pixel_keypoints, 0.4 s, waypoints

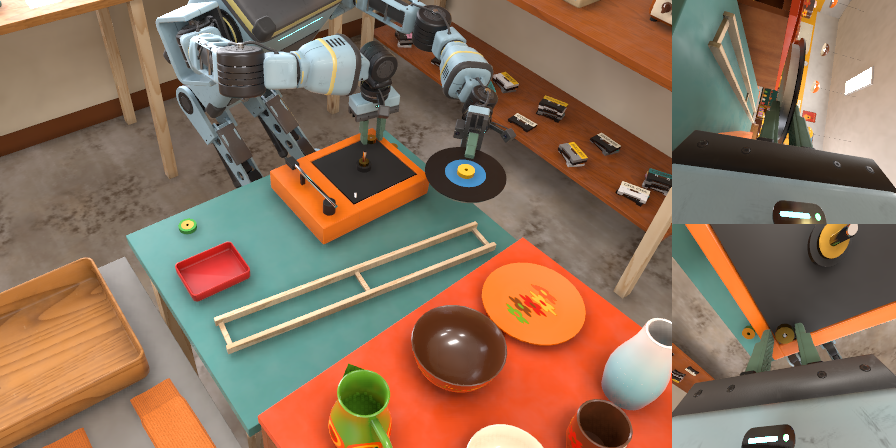R 87 -214 1538, -2 70 72, -91 28 -29, 31. L 297 -149 1401, -27 69 -67, 3 -69 -73, 13. Camera 1030, 3 -69 -72

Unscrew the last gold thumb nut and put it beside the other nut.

R537307500544374490525364510 L637352500631393503631404496
